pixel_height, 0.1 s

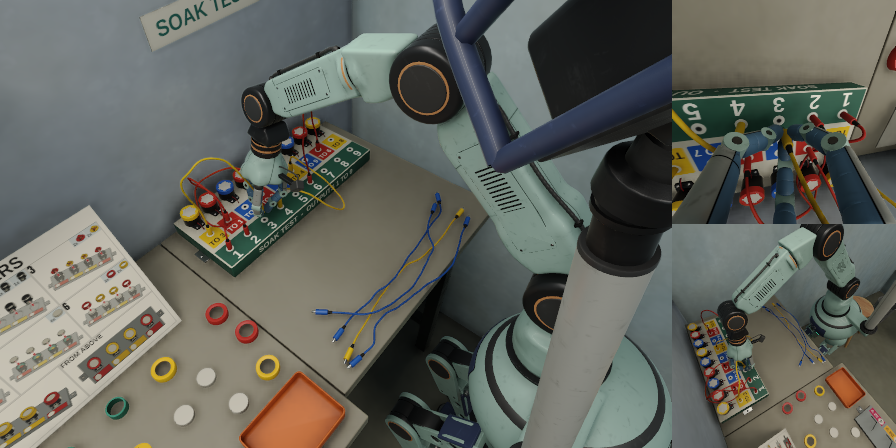R -179 703 654, -18 98 -11, -92 -21 -34, 6, tips 0 -10 147, 10 7 146, -8 7 146. Base. Camera 781, -2 76 65, 100 3 0

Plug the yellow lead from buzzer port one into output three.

R262208073501500499494t500515492i481488487m518494490 B500500500
